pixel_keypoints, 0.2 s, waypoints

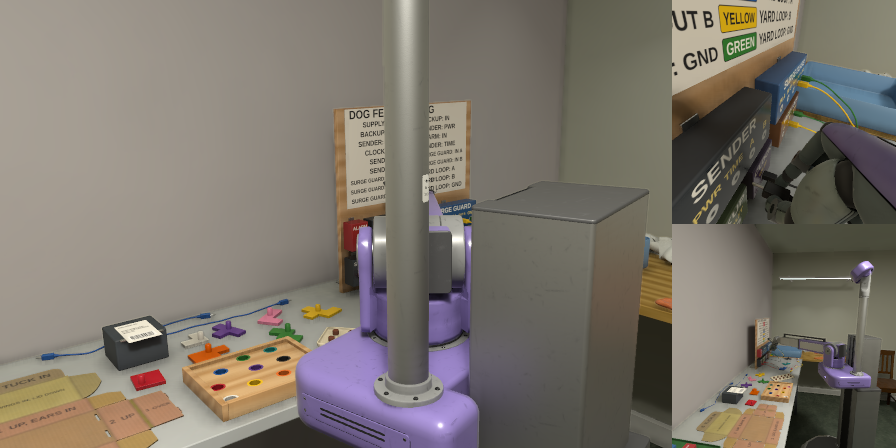R 219 35 1851, -29 77 57, 82 -12 57, 0, tips 16 37 122, 16 60 122, 7 33 72, -8 29 65, -18 31 57. Base. Camera 626, -3 -97 -22

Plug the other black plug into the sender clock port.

R584468504567515504572514504t501506498i501495499m500500500r500500498l502500501 B500500500
